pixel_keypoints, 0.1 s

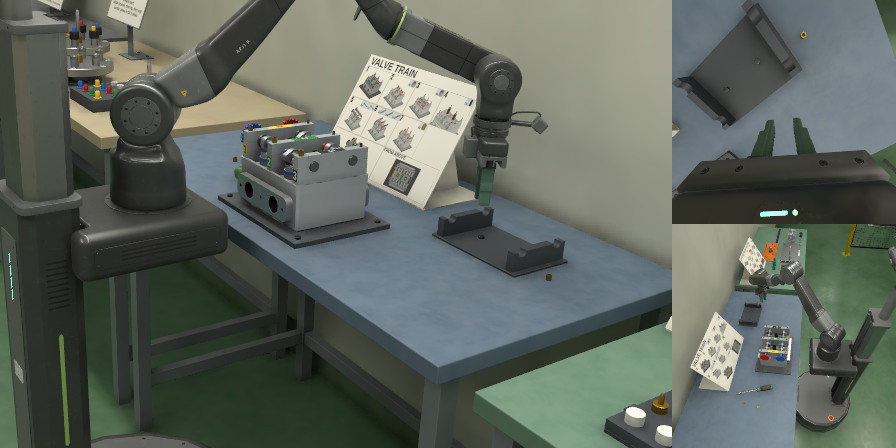R 275 -53 1696, -6 93 36, 4 37 -93, 26. Base. Camera 695, 5 -93 -36

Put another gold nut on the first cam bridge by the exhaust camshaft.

R678387496664472495678485497 B500500500
